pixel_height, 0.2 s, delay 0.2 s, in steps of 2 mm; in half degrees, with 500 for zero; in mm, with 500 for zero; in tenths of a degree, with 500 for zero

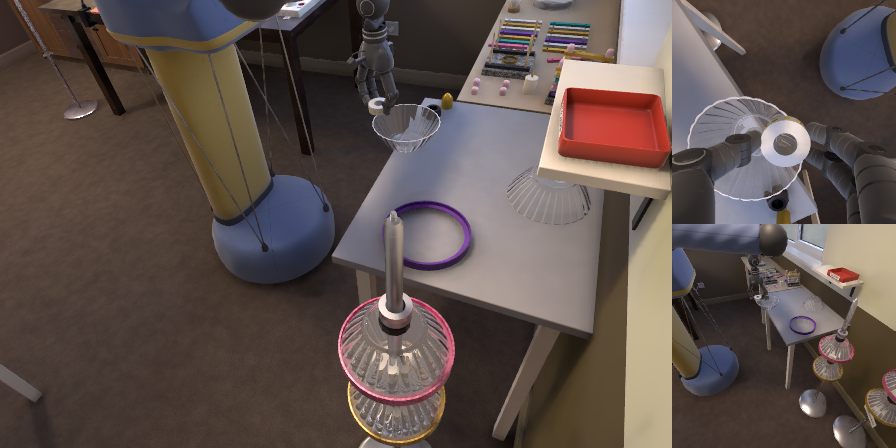R 54 635 1076, 2 100 1, -51 0 86, 49, tips 0 -36 176, 15 34 178, -15 35 178. Base. Camera 1500, -7 71 70, 99 10 0

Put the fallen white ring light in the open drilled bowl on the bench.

R408103428500508499486t500508498i500494499m500493499
